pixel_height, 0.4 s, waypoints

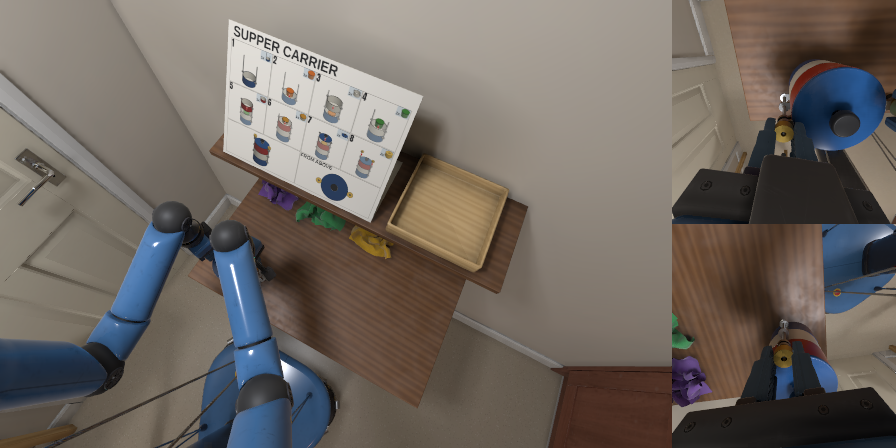R -209 859 244, 0 100 0, -45 0 -89, 23. L -337 860 286, 0 100 0, 73 0 -68, 22. Base. Camera 1037, 2 92 40, 100 -2 0

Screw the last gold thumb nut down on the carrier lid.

R252266178500583500477 L207251177500500500493 B500500500
